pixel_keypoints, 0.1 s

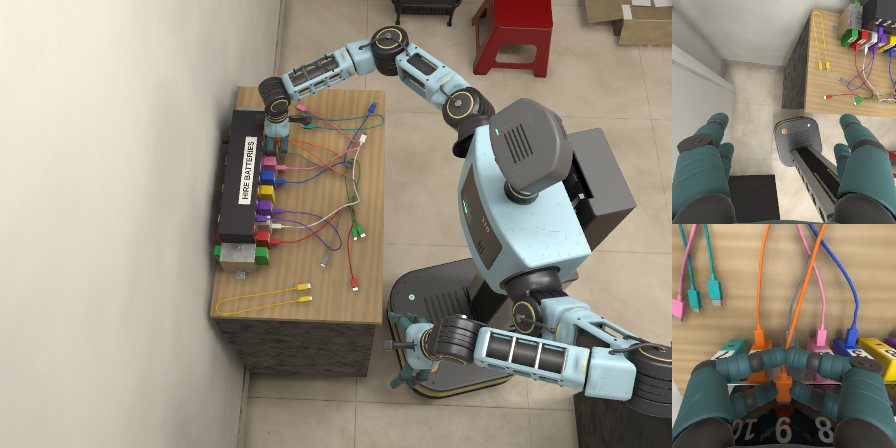R -157 -230 1793, -3 40 92, -4 92 -40, 0, tips 19 -5 108, 19 7 108, -19 12 107, -19 -13 107. L 133 250 1287, -32 25 91, -1 -97 25, 112, tips 19 66 131, 19 -66 131, -19 -66 131, -19 66 131. Base. Camera 2435, -1 -40 -92

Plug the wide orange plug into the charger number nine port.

R437340500441370500441380500t500512489i500481482m500481484r500519484 L593679500564636500567736500 B500500500
